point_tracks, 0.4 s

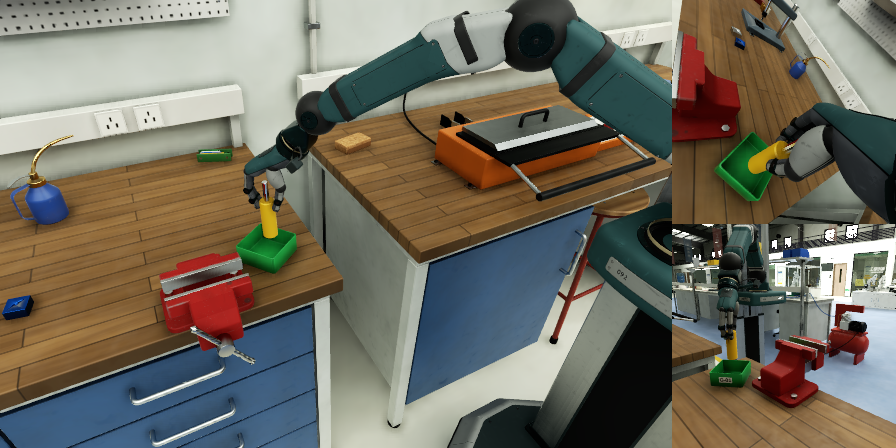R -145 -43 900, 0 81 59, -93 -21 29, 24, tips 16 26 125, 21 66 125, 4 65 125. Camera 1494, 0 -81 -59
0: (259.9, 150.3, 0.830)
1: (275.2, 204.5, 0.894)
2: (256.4, 200.4, 0.907)
3: (0.016, 0.026, 0.125)
4: (0.021, 0.066, 0.125)
5: (0.004, 0.065, 0.125)

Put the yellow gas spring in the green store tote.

0: (260.7, 150.0, 0.833)
1: (272.8, 203.4, 0.899)
2: (260.3, 200.6, 0.908)
3: (0.018, 0.045, 0.119)
4: (0.020, 0.054, 0.122)
5: (0.004, 0.058, 0.123)
